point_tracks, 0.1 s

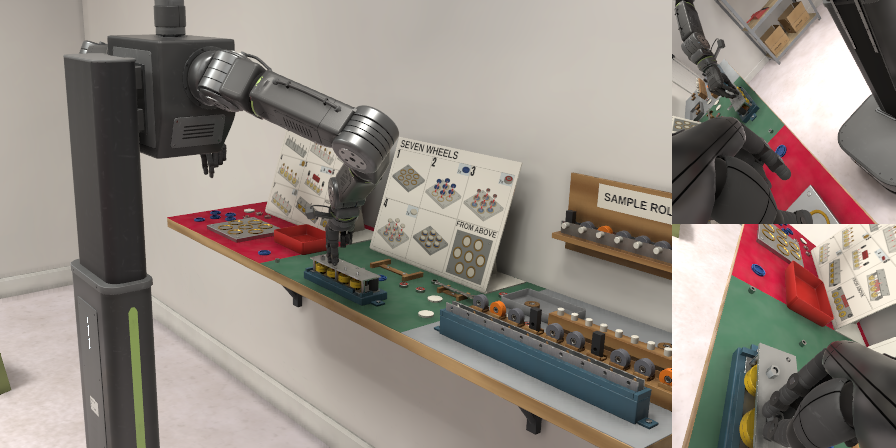R -6 79 1868, -1 97 24, -14 -24 96, 1, tips 11 30 105, 20 41 105, 5 45 106, -9 35 50, -18 34 45. L -345 -141 2233, -1 96 26, -47 -24 85, 18, tips 13 -18 104, 13 -61 106, 6 -37 62, -8 -34 55, -18 -33 50. Base. Camera 640, 1 -96 -27
0: (333.1, 206.3, 1.839)
1: (333.2, 259.2, 1.858)
2: (331.9, 256.6, 1.878)
3: (0.011, 0.030, 0.105)
4: (0.020, 0.041, 0.105)
5: (0.005, 0.045, 0.106)
6: (-0.009, 0.035, 0.050)
7: (-0.018, 0.034, 0.045)
10: (206.3, 127.2, 2.201)
11: (205.3, 169.9, 2.249)
12: (210.1, 172.5, 2.217)
13: (0.013, -0.018, 0.104)
14: (0.013, -0.061, 0.106)
15: (0.006, -0.037, 0.062)
16: (-0.008, -0.034, 0.055)
17: (-0.018, -0.033, 0.050)
base: (0.000, 0.000, 0.000)

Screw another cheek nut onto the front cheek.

0: (334.1, 206.3, 1.837)
1: (331.8, 258.8, 1.859)
2: (335.5, 256.4, 1.877)
3: (0.014, 0.038, 0.103)
4: (0.019, 0.038, 0.104)
5: (0.005, 0.040, 0.104)
10: (205.9, 127.1, 2.201)
11: (205.0, 169.8, 2.249)
12: (209.7, 172.4, 2.217)
13: (0.013, -0.018, 0.105)
14: (0.012, -0.060, 0.105)
16: (-0.008, -0.034, 0.054)
17: (-0.017, -0.033, 0.050)
